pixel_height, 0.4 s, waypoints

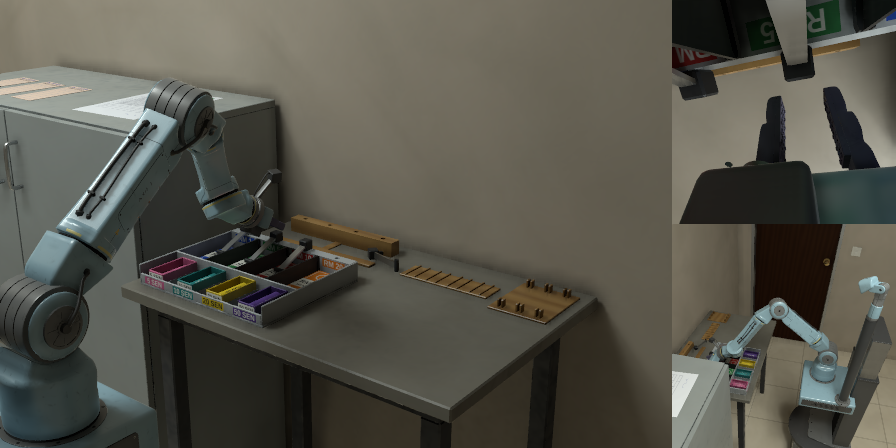R -133 635 1858, 54 53 66, -78 1 63, 31. Base. Camera 724, 0 32 95, 100 1 0

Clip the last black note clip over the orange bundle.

R323220096491546513500 B500500500
